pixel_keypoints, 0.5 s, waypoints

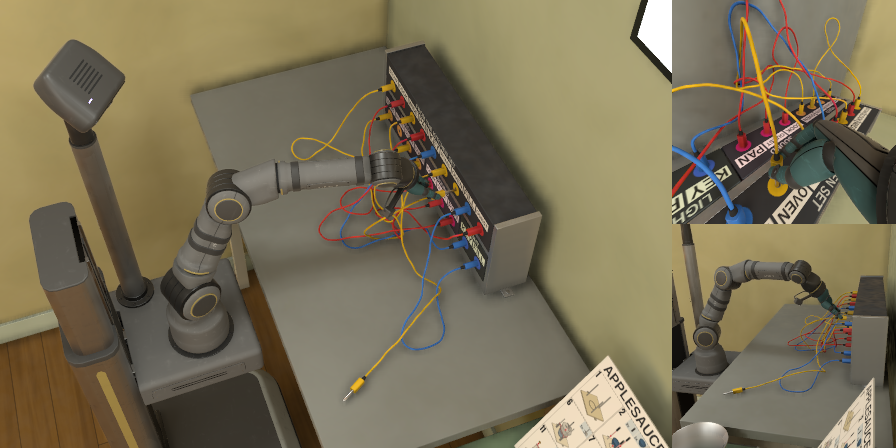R 214 -64 1886, 81 41 42, -26 -39 88, 1, tips 13 30 104, 14 51 106, 5 37 53. Base. Camera 1580, -2 -64 -77

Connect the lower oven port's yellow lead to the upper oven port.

R558417501602455502599451499t502515494i502484494m500500500 B500500500
